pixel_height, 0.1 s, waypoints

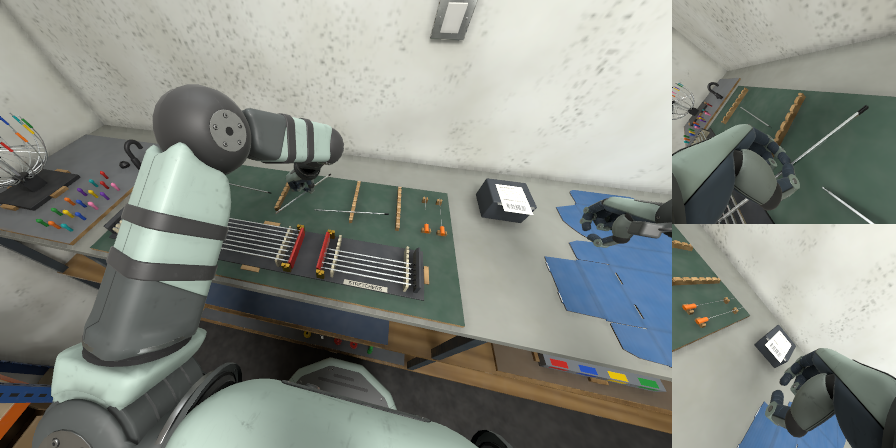R 480 352 247, 0 100 1, 22 0 98, 3, tips 15 28 91, 15 50 91, 5 36 62, -8 34 55. L -90 473 493, 17 99 1, 83 -14 -54, 0, tips 14 -33 90, 16 -44 92, 6 -37 60, -8 -34 53. Base. Head 12 52. Camera 557, 0 79 62, 100 0 0

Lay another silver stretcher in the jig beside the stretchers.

R586234205500500500499t500500500i500500500m500500500r500500500 L309194082499540500500t501498499i500502500m500500500r500500500 B500499500 E501497
